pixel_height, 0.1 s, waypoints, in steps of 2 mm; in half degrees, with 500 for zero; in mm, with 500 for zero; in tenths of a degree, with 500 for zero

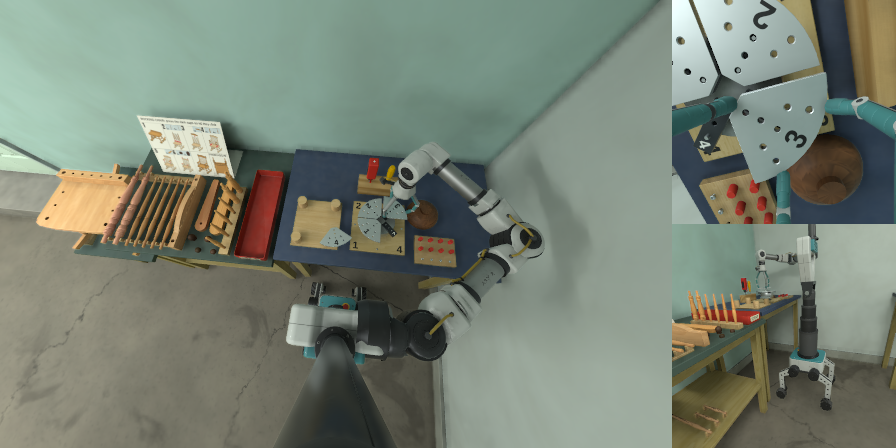R 250 876 414, 3 100 0, 78 -2 63, 97, tips 0 -59 199, 46 26 200, -46 26 200. Base. Camera 1849, 0 93 36, 100 1 0

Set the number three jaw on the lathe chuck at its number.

R393208476500498500484t500515500i494490499m506489499 B500501500
